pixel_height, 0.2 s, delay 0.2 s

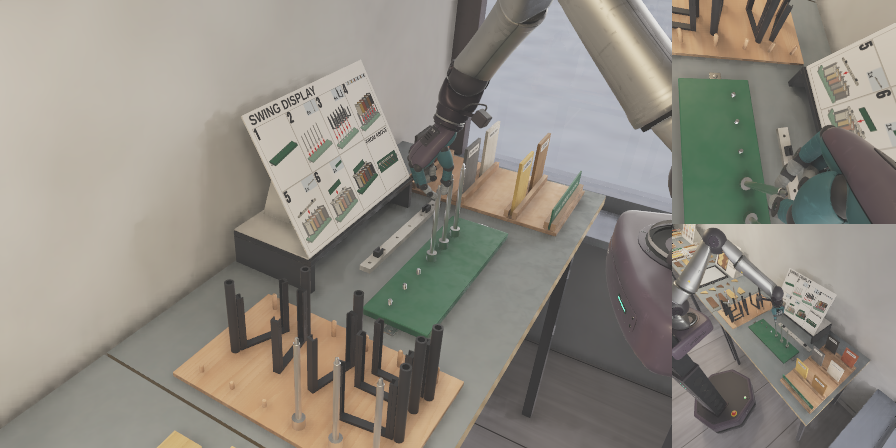R 212 600 1089, 31 95 7, -92 31 -23, 0, tips 14 36 124, 16 57 125, 7 44 70, -10 40 62, -21 39 56. Base. Camera 773, 1 53 85, 100 -1 0

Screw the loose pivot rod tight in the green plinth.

R438190174501623500501t502514495i502486494m500500496r500500497l500500497 B500500500
